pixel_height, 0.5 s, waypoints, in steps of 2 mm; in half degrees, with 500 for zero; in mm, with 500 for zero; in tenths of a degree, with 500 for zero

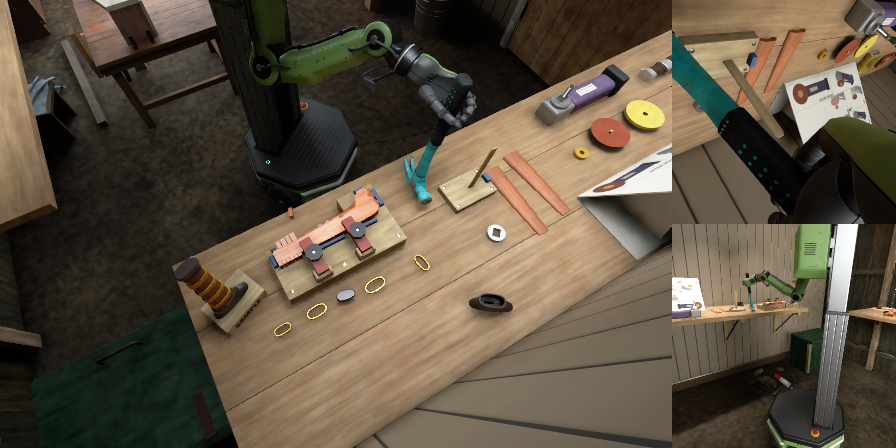R 228 555 490, 28 -3 -96, 86 46 23, 6, tips 15 38 122, 21 59 124, 4 60 123, -12 60 121. Base. Camera 1623, -1 90 43, 100 1 0

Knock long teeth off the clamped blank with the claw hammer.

R454125533505505500502t500499500i500500500m500500500r500500500
